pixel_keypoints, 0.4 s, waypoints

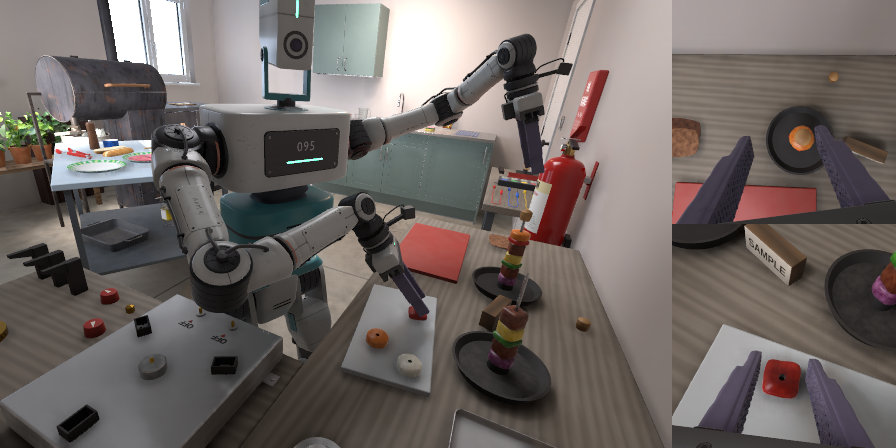R 187 173 763, 56 78 27, -9 38 -92, 47. L 473 -141 820, 30 91 27, -27 35 -89, 65. Base. Camera 490, 6 -92 -39

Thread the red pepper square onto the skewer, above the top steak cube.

R554565508579611508583638509 L687337500 B500500500
